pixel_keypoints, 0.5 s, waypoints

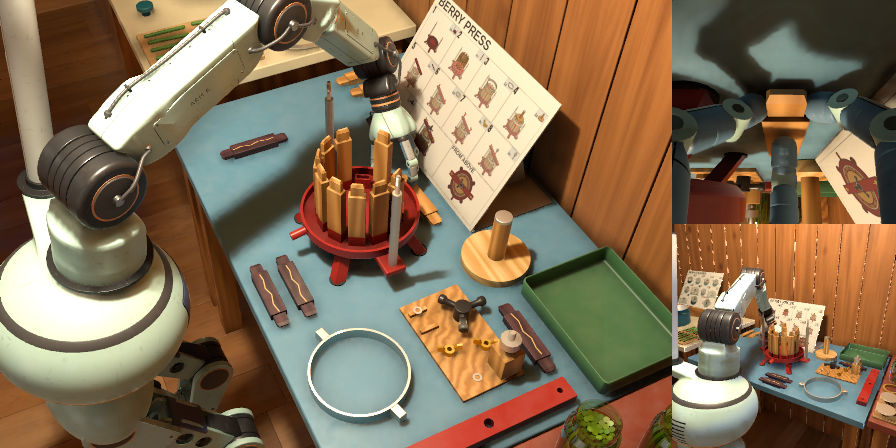R 141 -92 1605, 26 92 29, 96 -21 -19, 27, tips 0 -20 146, 19 12 147, -18 11 147. Base. Camera 1136, -1 -68 -73

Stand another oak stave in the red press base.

R554320478561408477575404480t500504498i495496498m505497498 B500500500
